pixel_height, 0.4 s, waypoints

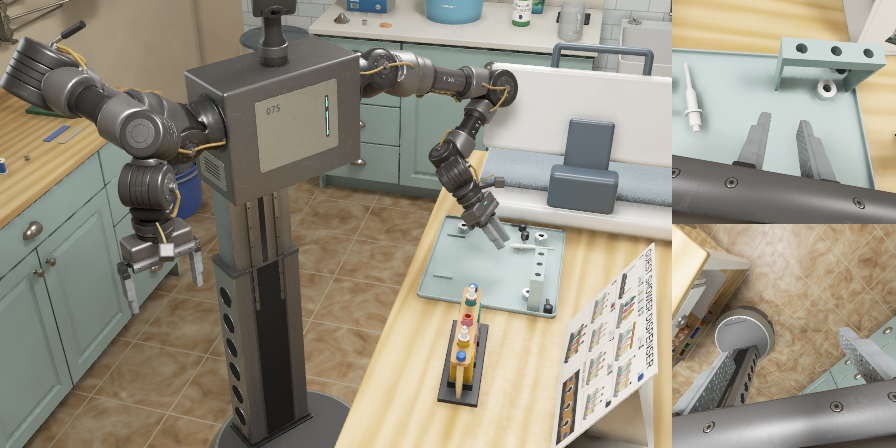R -314 823 1102, 0 100 0, -80 0 -60, 110. L 391 1127 1694, 58 75 -33, -49 -1 -87, 28. Base. Camera 1230, -1 53 85, 100 3 0

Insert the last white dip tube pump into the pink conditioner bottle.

R165291407 L506228083509455527500 B500500500
